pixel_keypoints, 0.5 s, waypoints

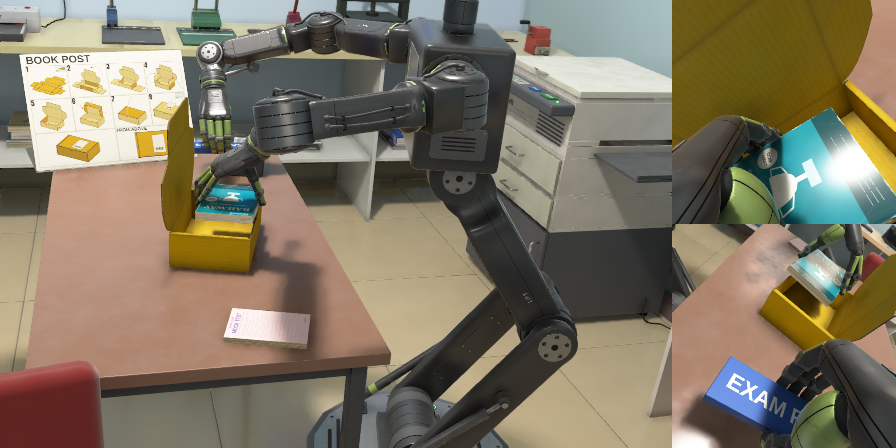R -274 -195 1989, 3 91 41, 15 40 -90, 41, tips 15 19 124, 21 75 125, 4 76 125, -12 76 122, -27 72 109. L -220 -52 1684, -7 86 50, 100 9 -1, 96, tips 15 18 121, 21 -110 123, 4 -109 124, -12 -109 121, -28 -102 104. Base. Camera 762, 8 -91 -40

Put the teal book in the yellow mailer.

R385309500389376496389385503t500510498i500492499m500499500r500498500l500500500 L397383509424463510369457508t497481504i499512504m500507501r501506502l500501500 B500500500
